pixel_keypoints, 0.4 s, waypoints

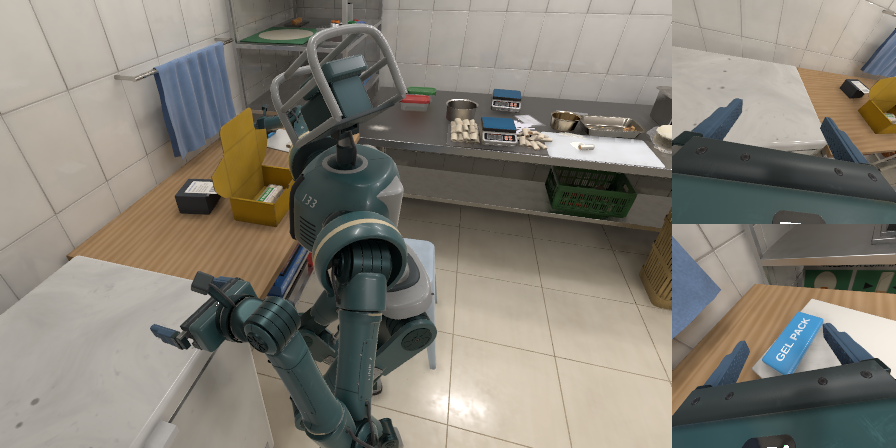R -344 -439 1776, -24 -16 96, 96 -16 22, 104. L -254 139 653, -80 0 60, 51 -54 67, 110. Base. Camera 753, -2 -81 -59

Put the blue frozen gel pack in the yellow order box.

R427365514413369515440366513 L396635500 B500500500
